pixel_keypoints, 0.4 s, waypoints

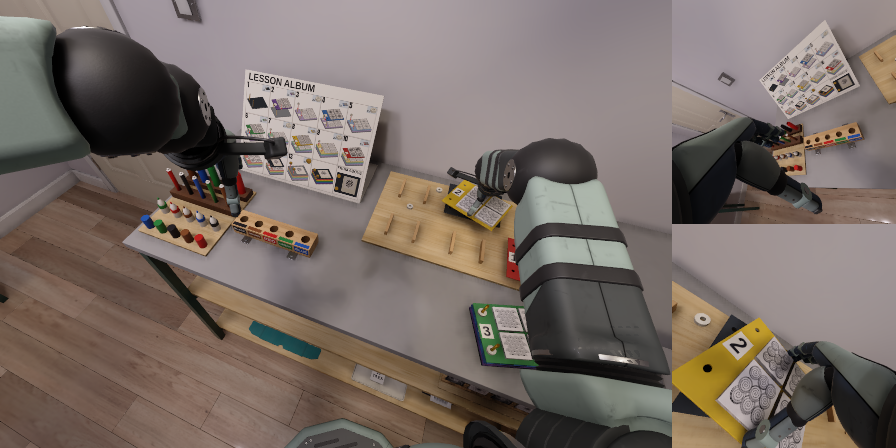R 399 -58 825, 0 63 77, 71 -54 44, 81, tips 13 -20 98, 18 96 100, 3 98 101, -13 109 92. L -148 -57 441, 0 63 77, 21 76 -62, 81, tips 13 10 103, 18 -89 104, 3 -89 105, -11 -90 102. Base. Camera 1458, 0 -63 -77

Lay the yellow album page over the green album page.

R661417500t500508503i500494502m500496501r500500500 L371328500399478501399409500 B542561383
